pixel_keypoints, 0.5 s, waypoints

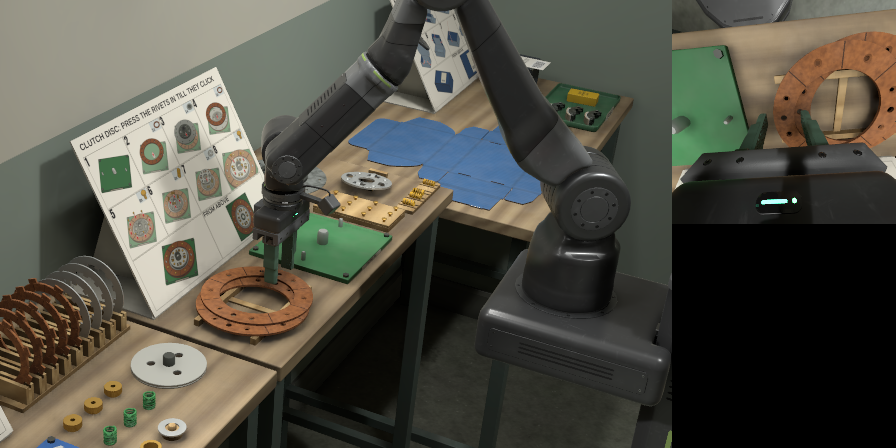R -94 74 1853, -7 89 45, -43 38 -82, 48. Base. Camera 939, 7 -89 -45

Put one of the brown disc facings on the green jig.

R447469500447560492439572509 B500500500
